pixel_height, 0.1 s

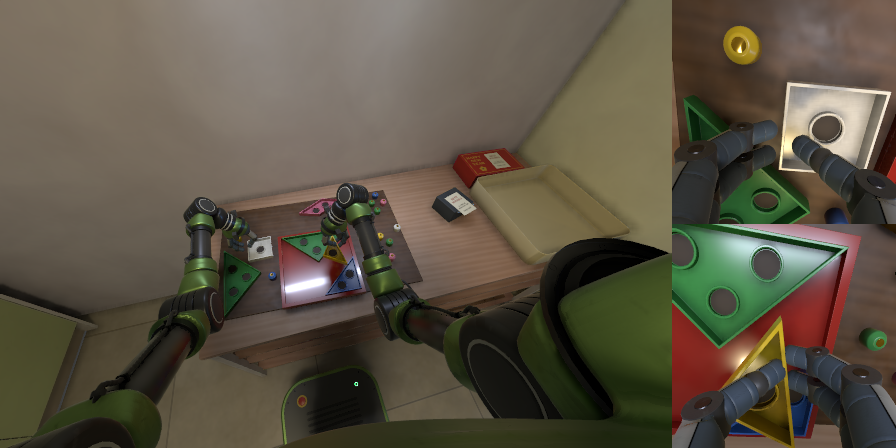R 1 754 473, 7 100 4, 91 -8 41, 0, tips 0 -7 144, 12 7 146, -12 7 146. L -352 804 492, 0 100 0, 97 0 25, 12, tips 0 15 145, 12 -14 146, -12 -13 146. Base. Camera 868, 0 80 60, 100 0 0

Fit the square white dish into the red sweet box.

R333245088499525500500t500522487i500479489m500478488 L245245064500500500499t500500500i500500500m500500500 B500500500
